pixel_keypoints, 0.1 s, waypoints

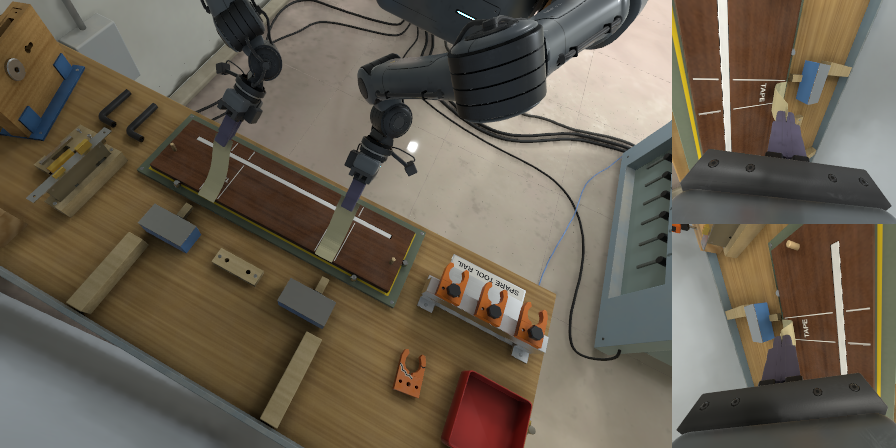R -271 -203 811, -57 71 41, 27 -31 91, 0. L 30 -46 776, -40 83 40, -26 31 -91, 0. Base. Camera 812, 11 -41 -90

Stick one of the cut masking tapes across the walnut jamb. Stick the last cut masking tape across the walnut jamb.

R410308499385373499389372499 L535398500511470500513467500 B500500500
